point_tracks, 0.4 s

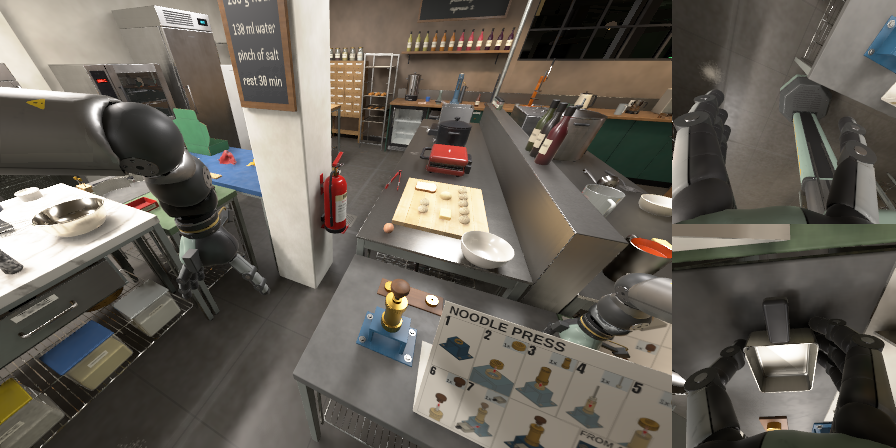R 621 376 654, -13 77 63, -40 54 -74, 76, tips 0 -51 145, 23 37 146, 0 43 147, -23 43 147. L -221 125 455, 0 81 59, 100 5 -7, 126, tips 0 76 145, 23 -74 147, 0 -74 147, -23 -74 147. Base. Camera 715, 0 -81 -59
0: (581.2, 333.1, 0.579)
1: (542.8, 336.8, 0.690)
2: (552.8, 368.7, 0.619)
3: (0.000, -0.051, 0.145)
4: (0.023, 0.037, 0.146)
5: (0.000, 0.043, 0.147)
6: (-0.023, 0.043, 0.147)
10: (206.6, 239.6, 0.385)
11: (261.5, 287.1, 0.450)
12: (192.3, 282.3, 0.460)
13: (0.000, 0.076, 0.145)
14: (0.023, -0.074, 0.147)
15: (0.000, -0.074, 0.147)
16: (-0.023, -0.074, 0.147)
base: (0.000, 0.000, 0.000)

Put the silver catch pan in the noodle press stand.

0: (583.9, 330.5, 0.573)
1: (546.1, 337.5, 0.677)
2: (553.9, 363.6, 0.619)
3: (0.000, -0.017, 0.139)
4: (0.023, 0.021, 0.144)
5: (0.000, 0.019, 0.143)
6: (-0.023, 0.020, 0.144)
10: (206.5, 239.6, 0.385)
11: (261.5, 287.1, 0.451)
12: (192.3, 282.3, 0.460)
